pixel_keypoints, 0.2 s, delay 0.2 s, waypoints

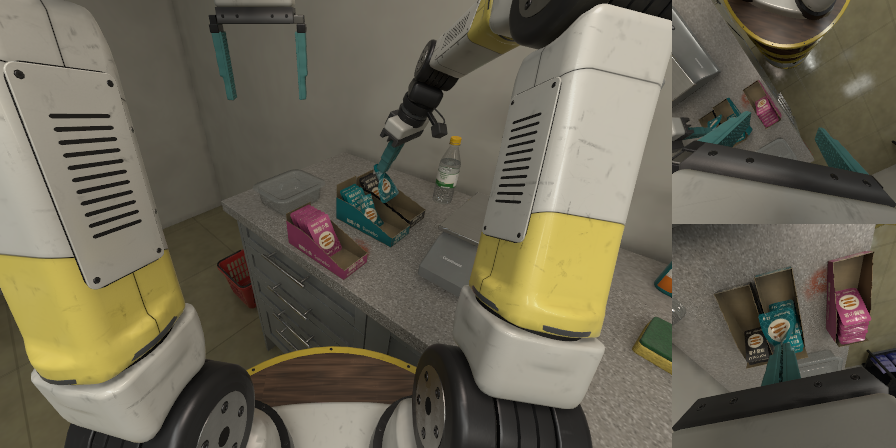R 124 -149 769, -29 59 75, -70 41 -59, 2. L -118 -227 509, 0 82 57, -100 1 -2, 110. Camera 509, 0 -82 -57

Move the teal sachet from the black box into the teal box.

R567357492547414490544416496 L420171500393301501468301501
